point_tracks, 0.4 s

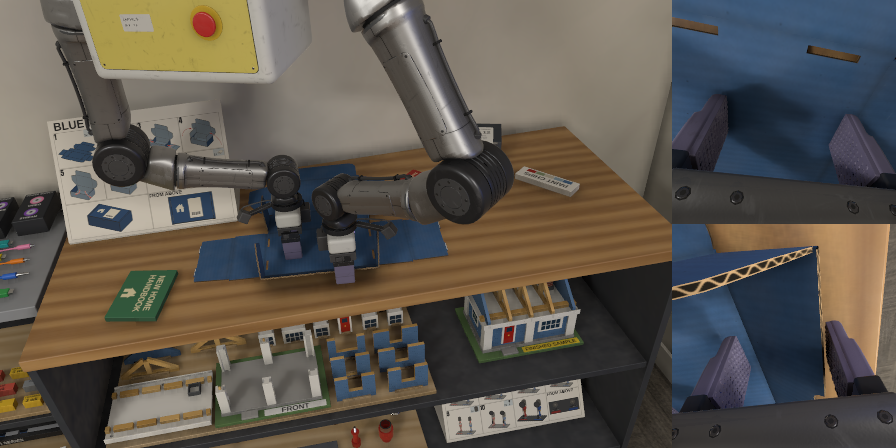R 17 88 1243, 9 81 58, 5 58 -82, 66. L -99 39 1367, 9 81 58, -6 -57 82, 88. Base. Camera 824, -9 -81 -58
0: (338.1, 218.5, 1.174)
1: (341.8, 252.4, 1.278)
2: (344.4, 278.2, 1.208)
10: (285.2, 196.2, 1.298)
11: (292.4, 226.3, 1.411)
12: (292.4, 254.1, 1.323)
base: (0.000, 0.000, 0.000)

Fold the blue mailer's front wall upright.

0: (337.8, 210.9, 1.182)
1: (342.1, 250.8, 1.270)
2: (343.5, 264.3, 1.233)
10: (285.6, 201.4, 1.304)
11: (293.0, 230.9, 1.418)
12: (292.4, 258.9, 1.329)
